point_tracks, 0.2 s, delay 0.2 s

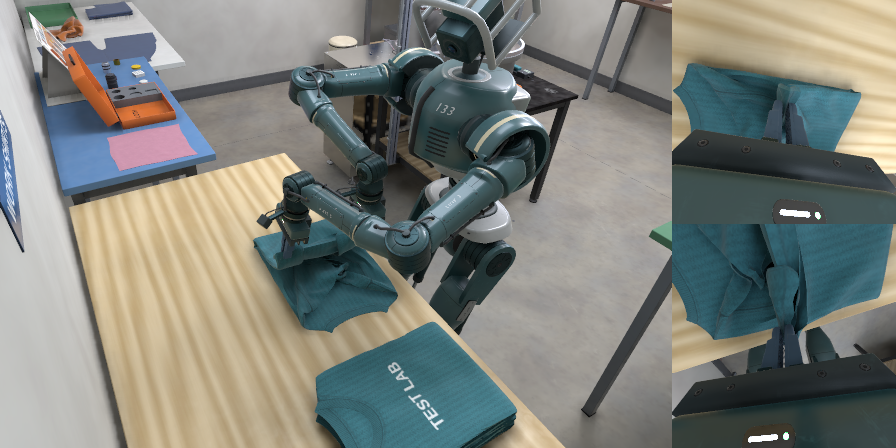R 74 21 1337, -6 73 68, -42 -64 64, 4. L -126 70 1263, -20 75 63, -42 -65 63, 7. Base. Camera 1751, 2 -79 -61
0: (367.3, 196.7, 1.255)
1: (364.7, 233.7, 1.329)
2: (360.6, 227.9, 1.345)
10: (292.5, 214.6, 1.187)
11: (283.6, 246.8, 1.271)
12: (287.3, 254.1, 1.254)
base: (0.000, 0.000, 0.000)

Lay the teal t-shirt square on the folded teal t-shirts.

0: (372.8, 209.1, 1.245)
1: (368.7, 244.2, 1.324)
2: (365.2, 239.1, 1.336)
10: (297.0, 228.1, 1.175)
11: (287.7, 258.6, 1.261)
12: (291.1, 265.6, 1.247)
